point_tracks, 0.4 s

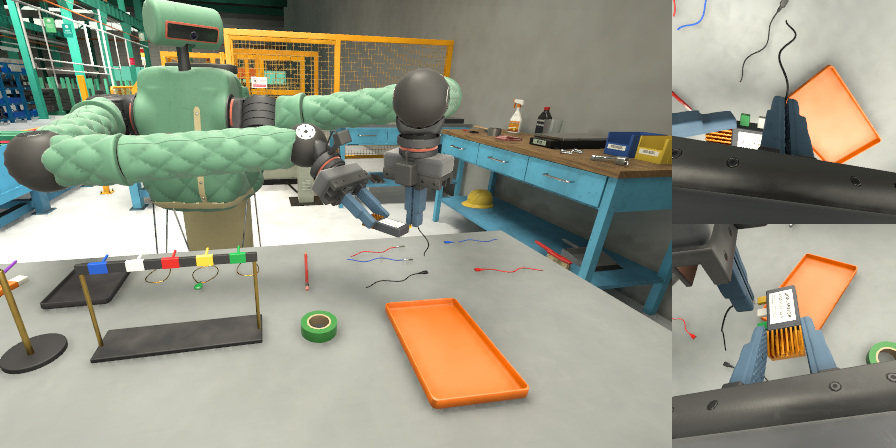R 73 -12 639, 64 71 -29, -63 28 -72, 34. L 144 -10 634, 5 90 44, 72 27 -64, 2. Camera 1209, 2 -93 -37
0: (332.8, 173.3, 0.674)
1: (382.3, 212.6, 0.659)
2: (366.1, 220.3, 0.619)
10: (416.9, 152.9, 0.582)
11: (418.7, 219.0, 0.627)
12: (408.2, 215.9, 0.641)

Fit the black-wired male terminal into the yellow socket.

0: (333.6, 173.0, 0.677)
1: (382.6, 211.8, 0.661)
2: (370.7, 218.4, 0.629)
10: (415.6, 152.4, 0.581)
11: (415.9, 218.5, 0.627)
12: (405.8, 216.0, 0.639)
